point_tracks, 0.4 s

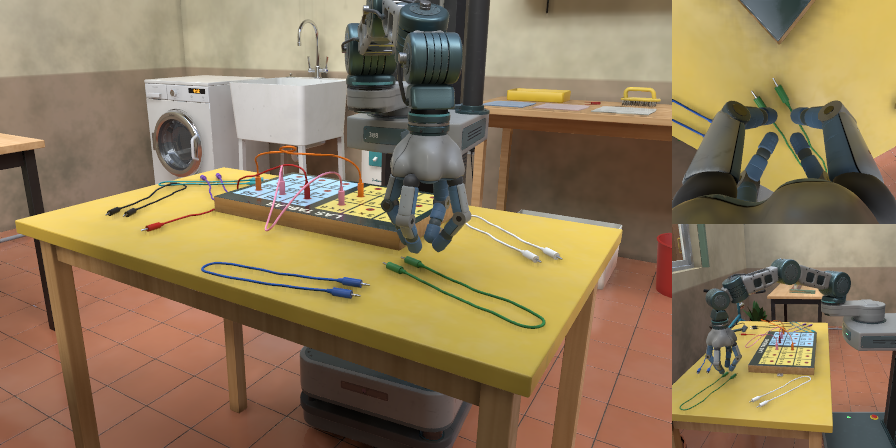R 132 20 877, 0 95 30, 82 18 -55, 32, tips 0 -25 157, 25 0 157, 0 25 157, -25 0 157. Base. Camera 349, -1 -95 -31
0: (426.0, 158.2, 0.840)
1: (407.1, 233.1, 0.891)
2: (437.8, 239.5, 0.862)
3: (0.000, -0.025, 0.157)
4: (0.025, 0.000, 0.157)
5: (0.000, 0.025, 0.157)
6: (-0.025, 0.000, 0.157)
base: (0.000, 0.000, 0.000)

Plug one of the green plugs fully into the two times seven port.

0: (420.6, 160.5, 0.860)
1: (403.1, 233.6, 0.911)
2: (432.9, 239.8, 0.882)
5: (0.000, 0.026, 0.157)
6: (-0.024, 0.000, 0.157)
